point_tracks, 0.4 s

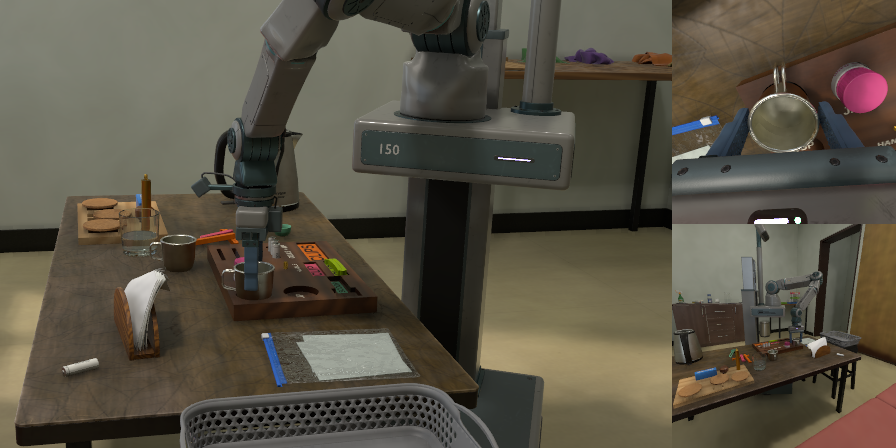R -135 84 1423, -3 97 24, 0 -24 97, 73. Base. Camera 512, 4 -97 -26
0: (253.3, 202.7, 1.395)
1: (250.0, 282.8, 1.378)
2: (255.3, 266.0, 1.468)
base: (0.000, 0.000, 0.000)

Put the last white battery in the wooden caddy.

0: (253.3, 197.3, 1.392)
1: (250.1, 277.5, 1.376)
2: (255.4, 260.8, 1.466)
